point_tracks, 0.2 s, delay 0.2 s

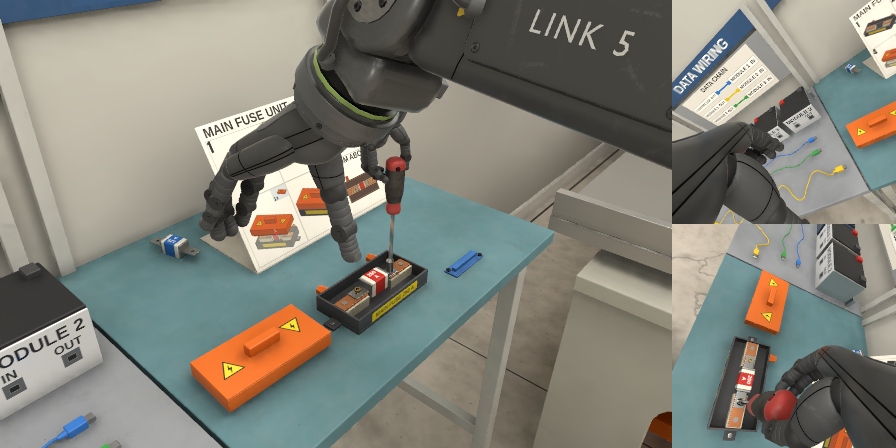R 98 -91 938, 36 73 57, -87 48 -7, 27, tips 13 22 104, 18 61 105, 3 61 105, -11 56 102, -23 58 92. L -34 7 422, 1 86 52, 89 23 -40, 81, tips 13 10 103, 18 -89 104, 3 -90 105, -11 -90 102, -24 -88 86. Base. Camera 648, -1 -86 -51
0: (370.3, 107.7, 0.869)
1: (405.5, 162.2, 0.940)
2: (381.4, 175.3, 0.937)
3: (0.013, 0.022, 0.104)
4: (0.018, 0.061, 0.105)
5: (0.003, 0.061, 0.105)
6: (-0.011, 0.056, 0.102)
7: (-0.023, 0.058, 0.092)
10: (280.5, 73.8, 0.360)
11: (349.8, 248.7, 0.402)
12: (235.8, 216.8, 0.442)
13: (0.013, 0.010, 0.103)
14: (0.018, -0.089, 0.104)
15: (0.003, -0.090, 0.105)
16: (-0.011, -0.090, 0.102)
17: (-0.024, -0.088, 0.086)
base: (0.000, 0.000, 0.000)

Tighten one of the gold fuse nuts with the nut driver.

0: (373.2, 98.9, 0.908)
1: (400.7, 167.7, 0.929)
2: (385.7, 169.5, 0.951)
3: (0.014, 0.035, 0.100)
4: (0.018, 0.051, 0.103)
5: (0.003, 0.056, 0.104)
7: (-0.023, 0.059, 0.092)
10: (281.0, 73.7, 0.360)
11: (350.1, 248.6, 0.402)
12: (236.1, 216.6, 0.442)
